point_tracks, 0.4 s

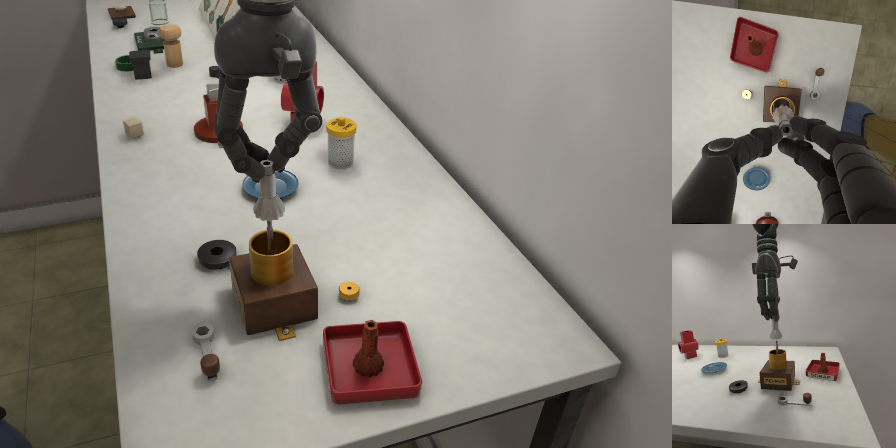R -84 -81 754, -6 83 56, -94 15 -32, 0, tips 0 -13 176, 15 16 178, -15 3 175. Base. Camera 618, 2 -80 -59
0: (265.5, 58.9, 0.687)
1: (273.7, 154.9, 0.757)
2: (257.6, 156.8, 0.751)
3: (0.000, -0.013, 0.176)
4: (0.015, 0.016, 0.178)
5: (-0.015, 0.003, 0.175)
base: (0.000, 0.000, 0.000)

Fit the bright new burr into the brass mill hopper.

0: (265.2, 66.4, 0.690)
1: (273.5, 161.3, 0.761)
2: (257.4, 163.2, 0.754)
3: (0.000, -0.004, 0.172)
4: (0.015, 0.002, 0.173)
5: (-0.015, 0.002, 0.174)
